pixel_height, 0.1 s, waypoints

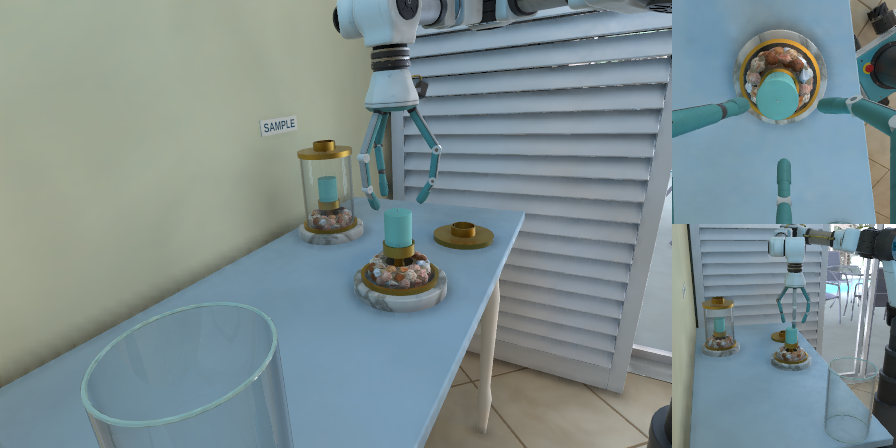R 86 181 637, 0 100 0, 23 0 -97, 77, tips 0 -46 200, 38 22 199, -39 23 200. Base. Camera 370, -2 33 94, 100 7 0

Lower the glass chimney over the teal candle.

R378188219500500500531t500483500i515509500m485509500 B500500500
